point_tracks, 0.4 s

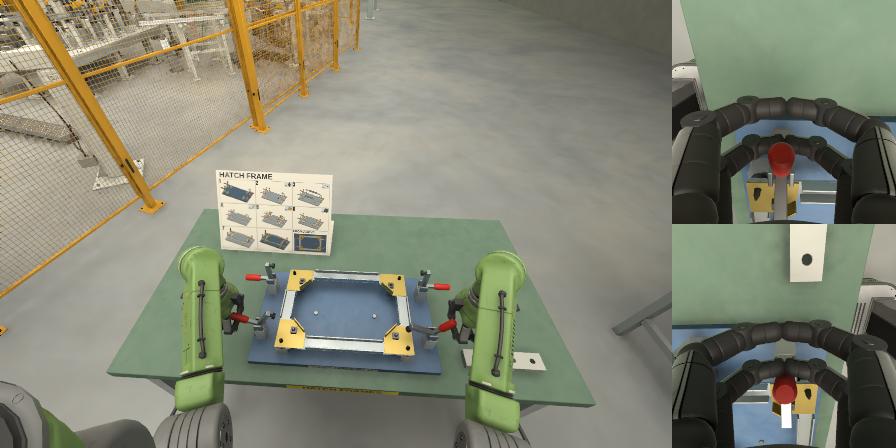R 320 271 711, 0 71 71, -6 71 -71, 0, tips 18 -7 131, 18 5 131, -18 6 132, -18 -6 132. L -287 267 758, 0 71 70, 6 -70 71, 0, tips 19 8 130, 18 -5 131, -18 -6 132, -18 7 131. Base. Camera 1678, 0 -71 -70
0: (475.3, 304.7, 0.626)
1: (457.5, 324.1, 0.718)
2: (459.5, 331.6, 0.704)
3: (0.018, -0.007, 0.131)
4: (0.018, 0.005, 0.131)
5: (-0.018, 0.006, 0.132)
6: (-0.018, -0.006, 0.132)
10: (218.2, 296.9, 0.674)
11: (232.2, 316.2, 0.765)
12: (229.8, 323.1, 0.751)
13: (0.019, 0.008, 0.130)
14: (0.018, -0.005, 0.131)
15: (-0.018, -0.006, 0.132)
16: (-0.018, 0.007, 0.131)
base: (0.000, 0.000, 0.000)

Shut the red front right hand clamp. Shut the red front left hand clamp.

0: (467.0, 301.2, 0.617)
1: (449.9, 321.3, 0.709)
2: (451.8, 328.9, 0.695)
3: (0.018, -0.006, 0.130)
4: (0.018, 0.002, 0.129)
5: (-0.018, 0.002, 0.129)
6: (-0.018, -0.002, 0.129)
10: (222.3, 290.3, 0.651)
11: (236.3, 311.1, 0.742)
12: (233.9, 318.1, 0.728)
13: (0.019, 0.007, 0.129)
14: (0.018, -0.002, 0.129)
15: (-0.018, -0.001, 0.128)
16: (-0.018, 0.003, 0.128)
